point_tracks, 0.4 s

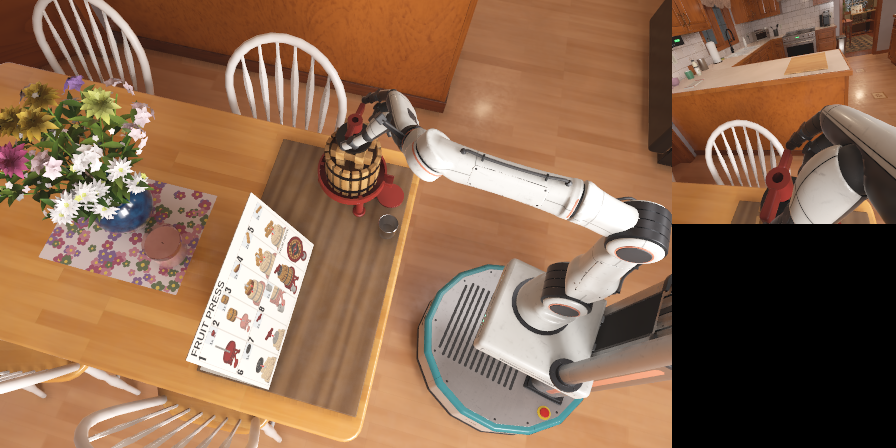R 54 -252 1162, -67 3 75, 37 -85 37, 85, tips 22 -7 177, 21 139 178, 9 61 103, -14 57 89, -31 57 80. Base. Camera 2086, 0 -40 -92
0: (393.9, 110.1, 1.072)
1: (349.0, 137.2, 1.142)
2: (364.4, 104.1, 1.181)
3: (0.022, -0.007, 0.177)
4: (0.021, 0.139, 0.178)
5: (0.009, 0.061, 0.103)
6: (-0.014, 0.057, 0.089)
7: (-0.031, 0.057, 0.080)
base: (0.000, 0.000, 0.000)

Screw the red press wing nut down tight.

0: (397.5, 107.7, 1.052)
1: (357.1, 137.2, 1.137)
2: (371.6, 100.6, 1.165)
4: (0.022, 0.139, 0.178)
5: (0.009, 0.062, 0.105)
6: (-0.014, 0.058, 0.094)
7: (-0.030, 0.057, 0.083)
